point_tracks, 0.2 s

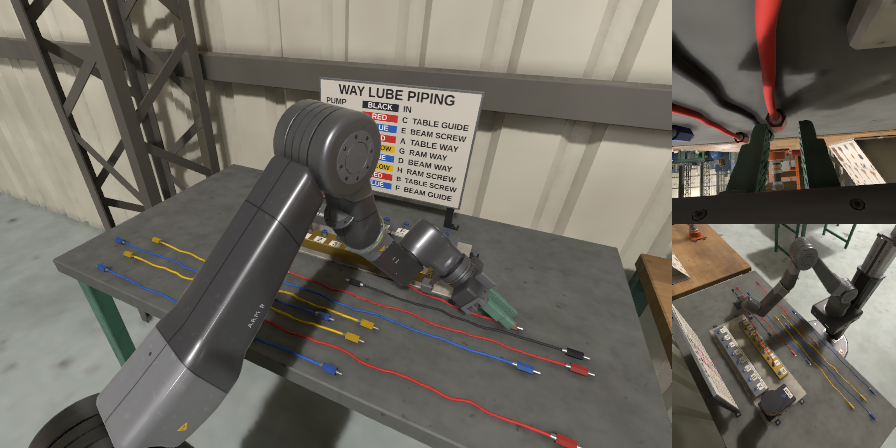R 344 185 708, 74 67 -1, 44 -47 76, 22. Base. Camera 1356, 0 -85 -53
0: (462.5, 275.3, 0.710)
1: (506.6, 323.0, 0.692)
2: (508.2, 308.7, 0.724)
base: (0.000, 0.000, 0.000)

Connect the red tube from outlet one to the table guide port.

0: (462.4, 275.3, 0.714)
1: (506.2, 322.7, 0.696)
2: (507.8, 308.5, 0.728)
